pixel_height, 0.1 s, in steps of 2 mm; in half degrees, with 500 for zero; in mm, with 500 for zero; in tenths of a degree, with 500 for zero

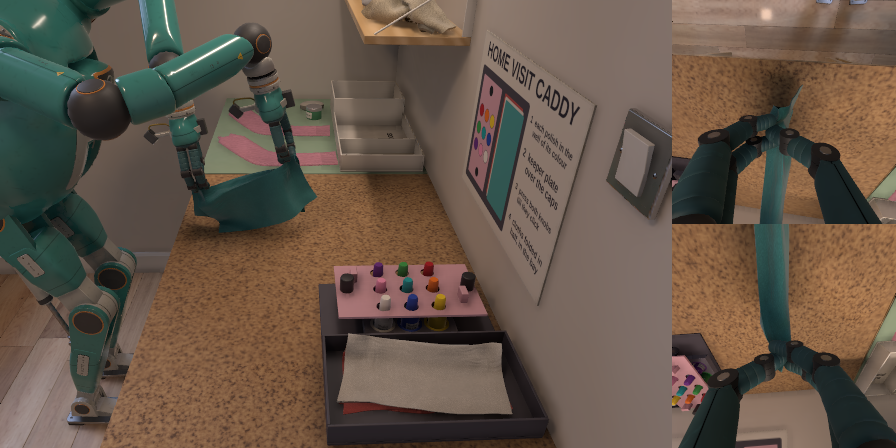R -90 455 1019, 25 97 5, -6 -4 100, 0, tips 0 -5 141, 12 -8 142, -12 7 145. L -271 520 1013, 19 98 -9, -5 10 99, 0, tips 0 -11 140, 12 -16 145, -12 -11 143. Base. Camera 1411, 1 52 85, 100 -3 0

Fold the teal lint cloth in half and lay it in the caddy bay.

R287157474500500499500t500518489i500486491m500482491 L203183441500500500500t500485487i500515493m500514494 B500500500
